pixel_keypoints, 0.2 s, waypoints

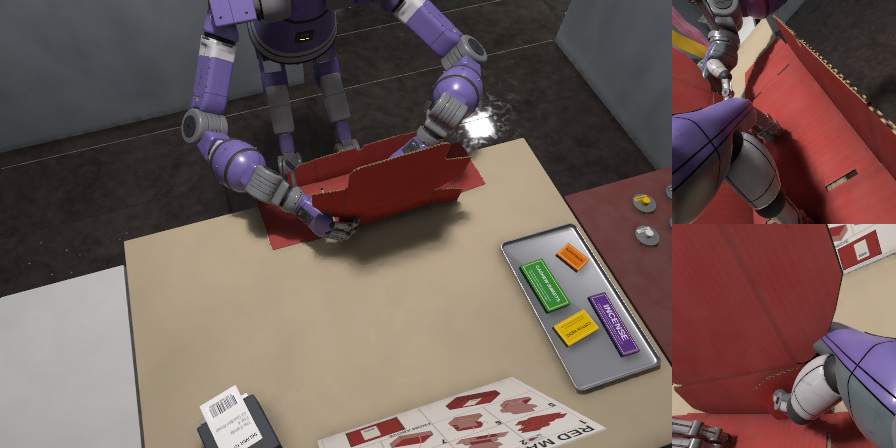R 40 -19 1221, 84 -3 53, 32 83 -46, 6, tips 16 41 120, 20 62 123, 4 62 123, -13 63 121. L 170 -104 1314, 8 66 75, 92 -33 20, 96, tips 16 11 122, 21 -107 124, 3 -106 126, -13 -107 122. Base. Camera 1889, -2 -52 -86

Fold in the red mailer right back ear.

R473489500515482499518491502t500506498i500492498m500496500r500497500 L565389508584430508545452509t503498500i500500500m503500500r500500500
